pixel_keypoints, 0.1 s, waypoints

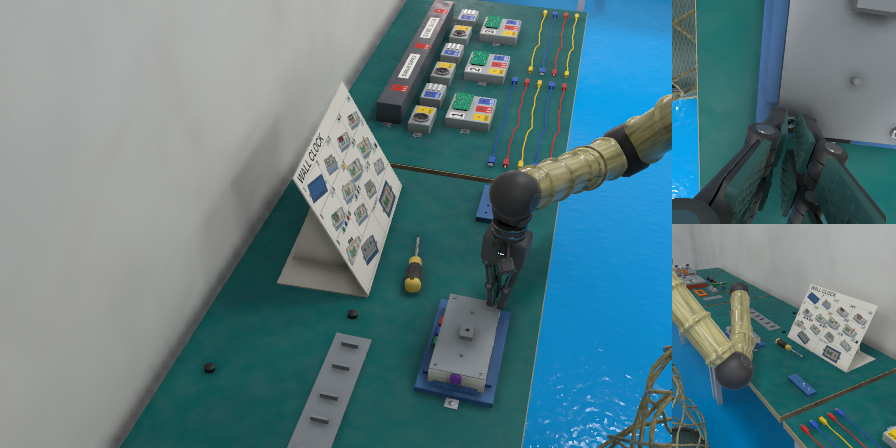R 314 134 1608, 0 81 59, -89 -27 36, 8. Base. Camera 1105, 0 -81 -58

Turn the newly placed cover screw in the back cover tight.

R668529501666604502656600500 B500500500
